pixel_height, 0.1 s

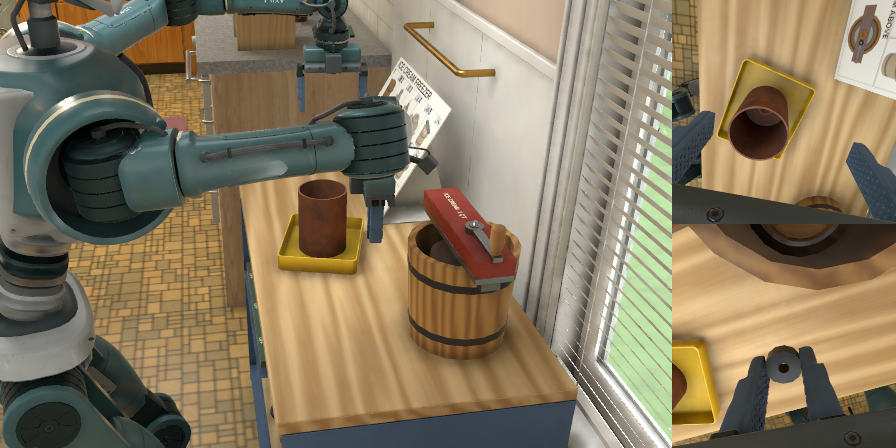R 71 609 1144, -1 100 1, 7 1 -100, 26. L -5 496 1476, 0 100 0, 100 0 8, 110. Base. Camera 786, 0 46 89, 100 -1 0

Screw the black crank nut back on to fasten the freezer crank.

R391219212499484500475 L331104290 B500500500
